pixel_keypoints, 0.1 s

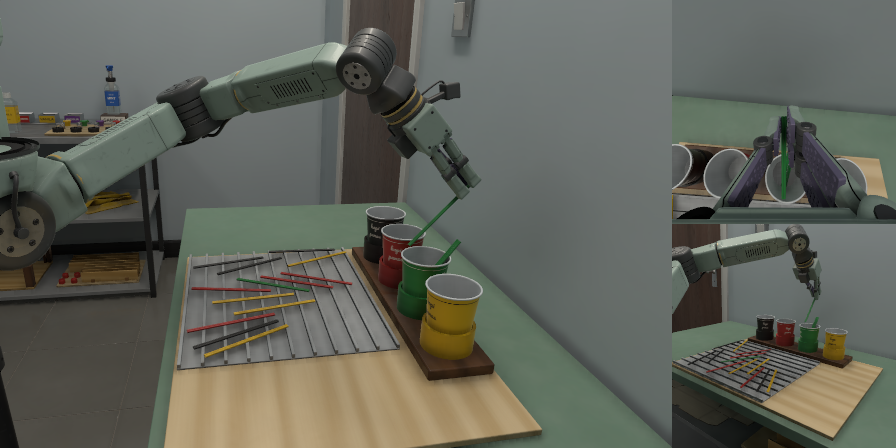R 200 -68 819, 64 65 41, 29 30 -91, 7. Base. Camera 455, 4 -94 -35

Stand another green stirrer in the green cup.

R571390504619451502628459496 B500500500
